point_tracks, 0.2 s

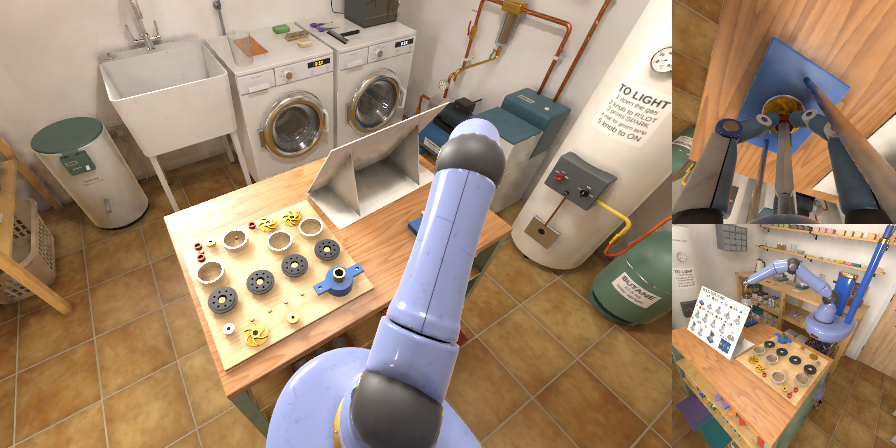R 306 -17 948, -1 66 75, -51 -65 57, 16, tips 0 -15 146, 14 8 146, -14 9 146. Base. Head -29 49. Camera 754, 0 -66 -75
0: (452.4, 186.2, 0.858)
1: (445.2, 221.0, 0.938)
2: (436.7, 213.2, 0.958)
3: (0.000, -0.015, 0.146)
4: (0.014, 0.008, 0.146)
5: (-0.014, 0.009, 0.146)
base: (0.000, 0.000, 0.000)
head: (-0.499, 0.849)

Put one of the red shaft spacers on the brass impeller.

0: (452.4, 186.1, 0.858)
1: (443.6, 219.4, 0.942)
2: (438.4, 214.5, 0.954)
3: (0.000, -0.014, 0.146)
4: (0.013, 0.008, 0.146)
5: (-0.014, 0.008, 0.146)
